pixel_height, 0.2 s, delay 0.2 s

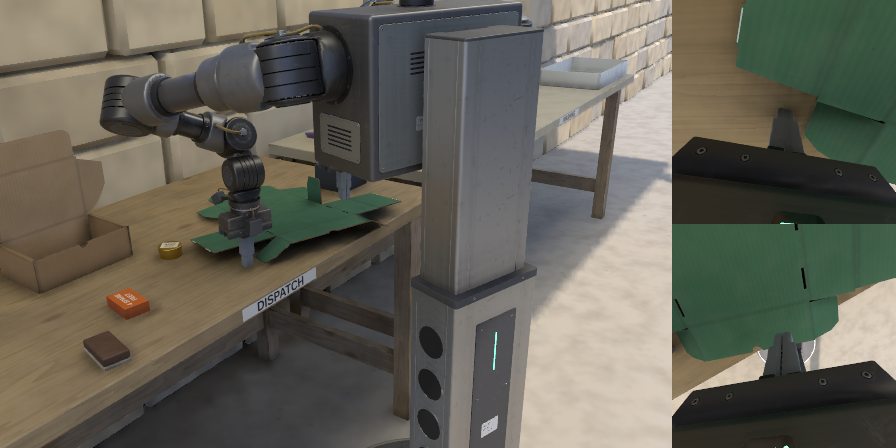R 5 532 1521, 0 100 6, 82 -3 57, 0. L -219 630 1358, -4 100 1, 78 3 62, 0. Base. Camera 645, -1 37 93, 100 3 0

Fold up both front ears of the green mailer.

R338195112500500501505 L246260016 B500500500
